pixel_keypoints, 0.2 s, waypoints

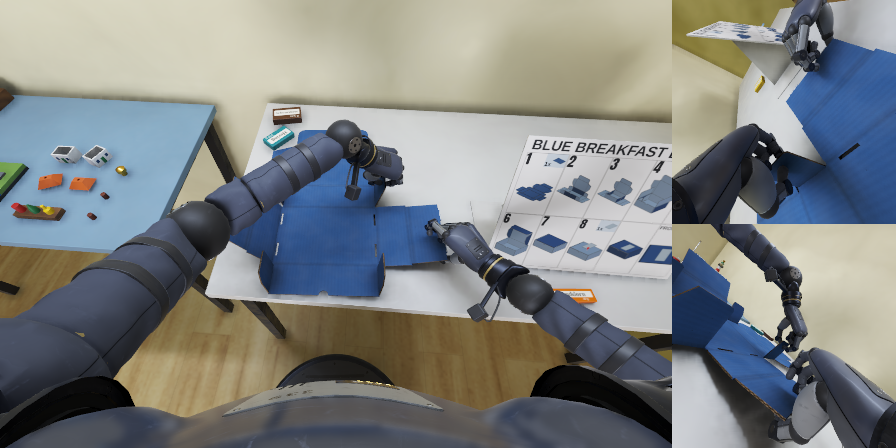R 228 42 680, -35 -1 94, -45 -87 -18, 22, tips 16 21 106, 17 73 107, 6 44 74, -10 40 66, -21 39 60. L 120 -104 739, 0 24 97, -100 -1 1, 0, tips 17 -39 105, 19 -53 107, 6 -46 62, -10 -43 55, -22 -42 51. Base. Head -1 58. Camera 636, 0 -53 -85

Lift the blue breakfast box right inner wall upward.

R633531500596534499591515501t500501501i499500500m500500500r500500500l501500499 L552409502539439501550439501t500502500i500498500m500500500r500500500l500500501 B500500500
